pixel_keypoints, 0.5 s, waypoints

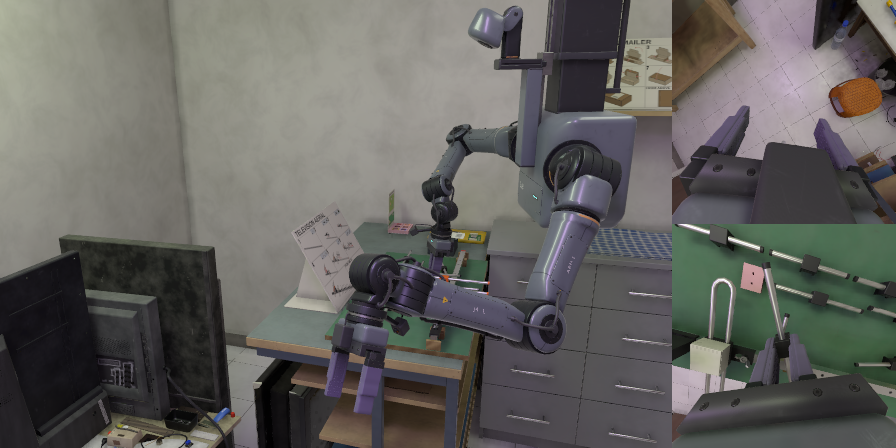R 323 160 1791, -12 96 27, -12 -28 95, 19. L 20 287 896, -22 97 -14, -46 2 89, 94. Base. Camera 769, -2 -96 -28

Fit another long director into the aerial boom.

R625526509616576519616573508 L526648500495744500528769500
